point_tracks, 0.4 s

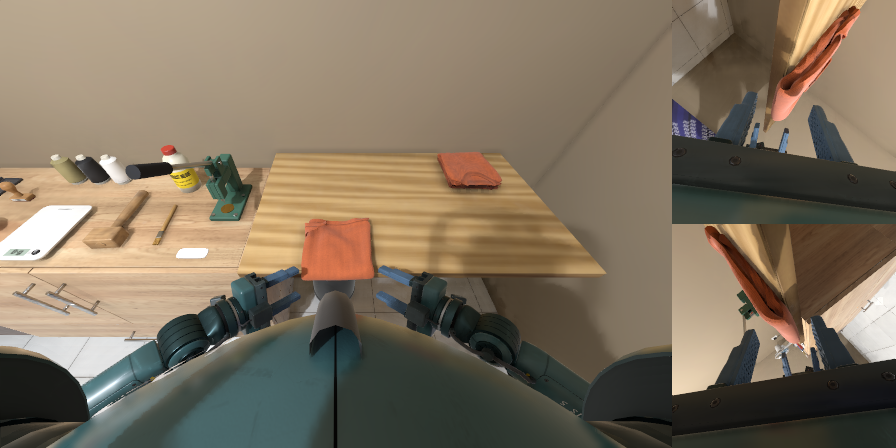R 107 133 498, -71 -25 66, 0 94 35, 57. L -95 134 496, 70 -24 67, 1 -94 -35, 57. Base. Head 0 49. Camera 1278, 0 -66 -75
0: (437.5, 310.0, 0.419)
1: (384.4, 267.7, 0.484)
2: (381.6, 296.9, 0.512)
10: (238.5, 311.0, 0.416)
11: (291.1, 268.7, 0.483)
12: (293.1, 297.7, 0.510)
base: (0.000, 0.000, 0.000)
head: (-0.001, 0.850)

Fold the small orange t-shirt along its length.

0: (432.6, 318.4, 0.433)
1: (382.4, 273.3, 0.488)
2: (379.0, 298.6, 0.525)
10: (244.0, 318.8, 0.429)
11: (293.7, 273.6, 0.487)
12: (296.2, 298.9, 0.523)
